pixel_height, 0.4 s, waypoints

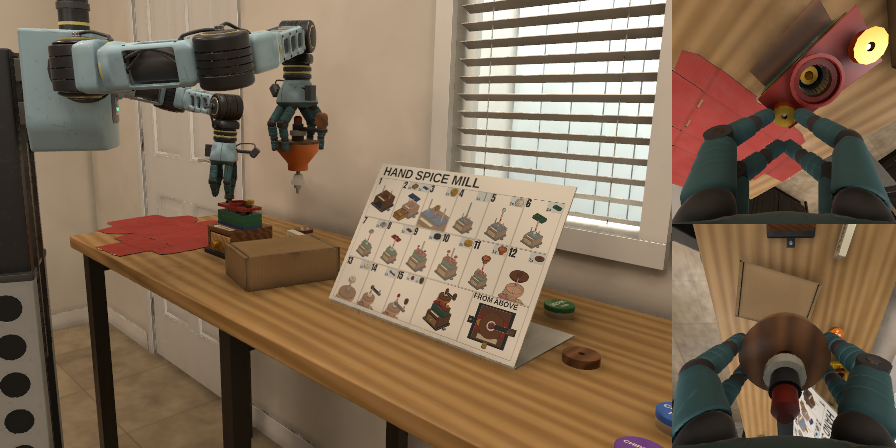R -82 104 1290, 0 100 0, 74 0 67, 76, tips 19 -45 131, 19 47 131, -19 47 131, -19 -45 131. L -295 252 1538, -8 100 0, -3 0 -100, 19, tips 19 18 131, 19 -17 131, -19 -6 127, -19 6 127. Base. Camera 406, 0 21 98, 100 -1 0

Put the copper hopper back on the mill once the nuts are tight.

R296142303500500500485t499529497i508458491m508457491r503540491 L226191153501632499486t500488496i500518493m500508497r500492497 B500500500
